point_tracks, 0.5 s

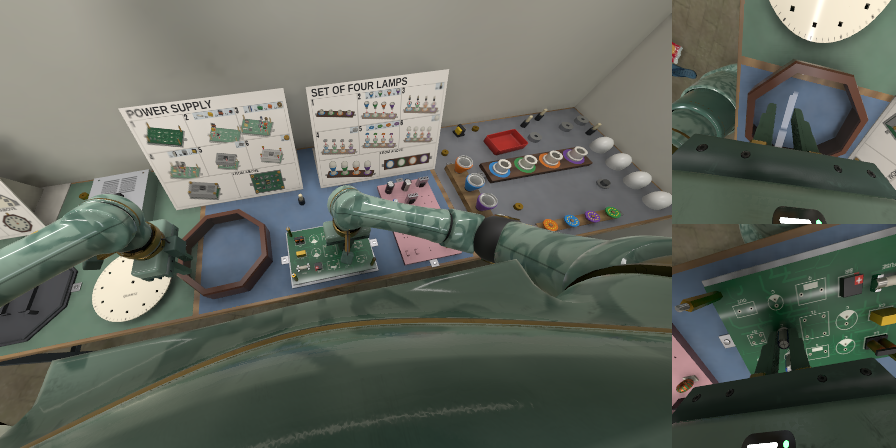R 26 59 649, 0 45 89, -98 18 -10, 15. L -358 96 532, -1 46 89, -21 -87 45, 23. Base. Camera 628, 0 -45 -89
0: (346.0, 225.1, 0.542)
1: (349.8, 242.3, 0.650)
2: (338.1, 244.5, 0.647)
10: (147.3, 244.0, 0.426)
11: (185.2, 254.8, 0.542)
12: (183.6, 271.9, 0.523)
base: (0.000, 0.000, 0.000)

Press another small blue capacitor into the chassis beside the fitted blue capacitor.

0: (345.9, 225.6, 0.543)
1: (352.2, 242.2, 0.652)
2: (335.5, 245.4, 0.647)
